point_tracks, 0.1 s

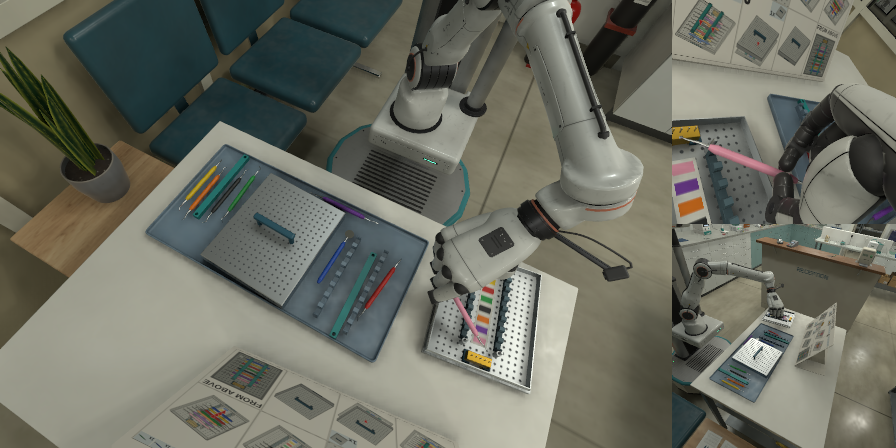R 213 126 650, -13 49 86, -91 29 -30, 0, tips 24 54 154, 26 78 157, 9 64 89, -14 60 79, -31 59 72. Base. Camera 682, 4 -47 -88
0: (479.9, 266.1, 0.546)
1: (453.1, 288.7, 0.653)
2: (444.4, 292.4, 0.647)
3: (0.024, 0.054, 0.154)
4: (0.026, 0.078, 0.157)
5: (0.009, 0.064, 0.089)
6: (-0.014, 0.060, 0.079)
7: (-0.031, 0.059, 0.072)
base: (0.000, 0.000, 0.000)

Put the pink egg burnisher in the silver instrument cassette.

0: (493.8, 277.1, 0.541)
1: (462.6, 302.0, 0.643)
2: (456.0, 308.0, 0.634)
3: (0.026, 0.060, 0.151)
4: (0.027, 0.072, 0.153)
5: (0.010, 0.064, 0.089)
6: (-0.015, 0.061, 0.079)
7: (-0.030, 0.059, 0.072)
